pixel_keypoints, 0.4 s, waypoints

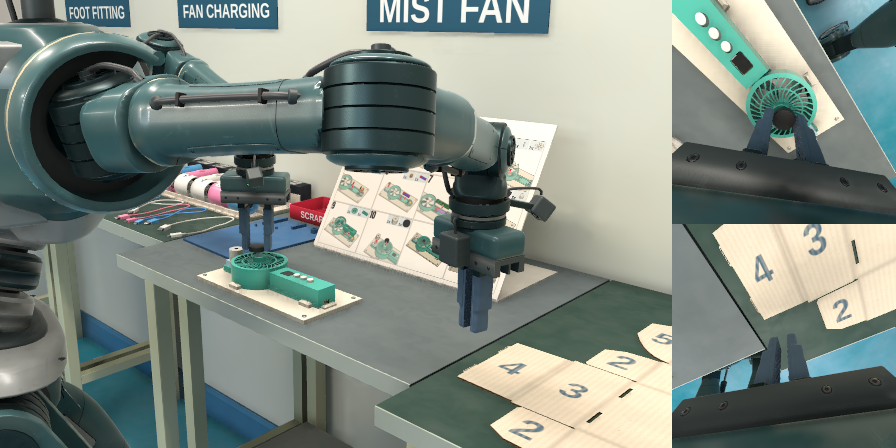R 166 115 892, 0 96 27, 52 23 -82, 10. L -136 31 1270, -1 96 27, -99 -4 13, 27. Base. Camera 452, 0 -96 -27

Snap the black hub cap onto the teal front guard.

R640498500 L421428500417529498428529501 B500500500
